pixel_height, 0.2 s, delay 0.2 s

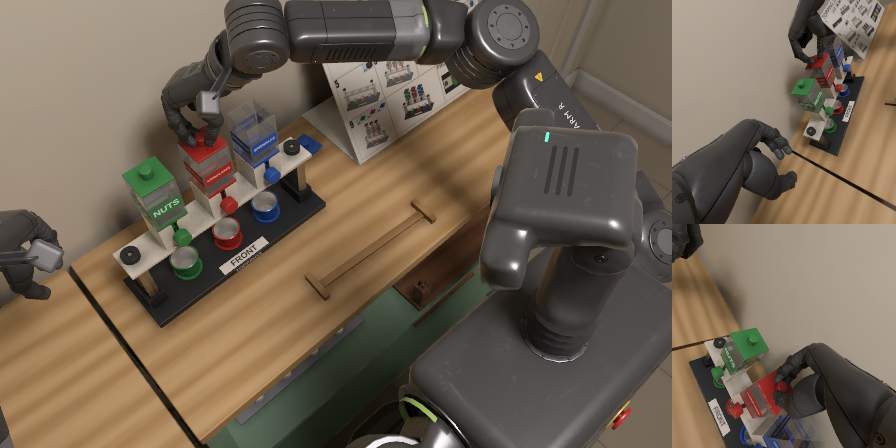R -201 612 573, -2 100 0, -95 -2 32, 9, tips 15 35 124, 24 57 125, 7 60 125, -10 43 56, -22 42 51. L -352 594 333, 0 100 0, 12 0 -99, 25, tips 15 -27 124, 24 -67 126, 6 -67 125, -10 -40 66, -21 -39 60. Base. Camera 905, -1 83 56, 100 1 0

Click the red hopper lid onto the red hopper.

R200137291500500498491t502519493i498491497m499489496r500499500l501499501 L043274311500500500499t500500500m500500500r500500500l500500500 B500500500
